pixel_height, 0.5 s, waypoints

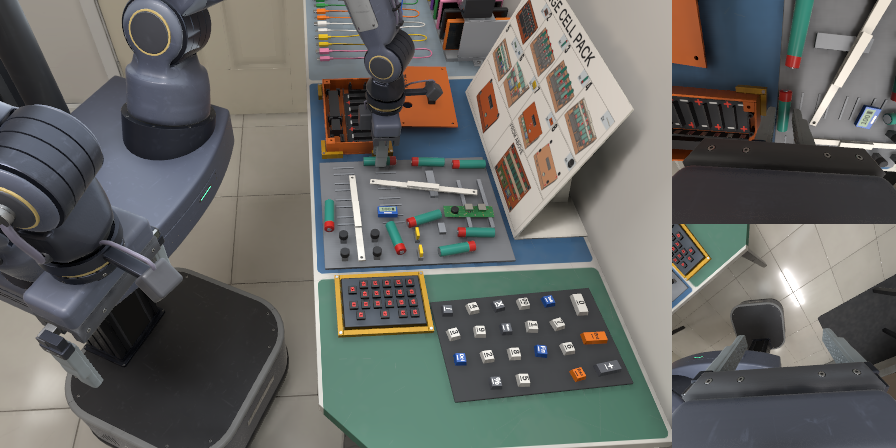R -209 500 275, 0 100 0, -40 0 -92, 110. L 91 744 783, 0 100 0, 6 0 -100, 24. Base. Camera 777, 1 77 63, 100 -1 0

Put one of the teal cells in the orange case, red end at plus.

R127323277 L379157024500500499476 B500500500
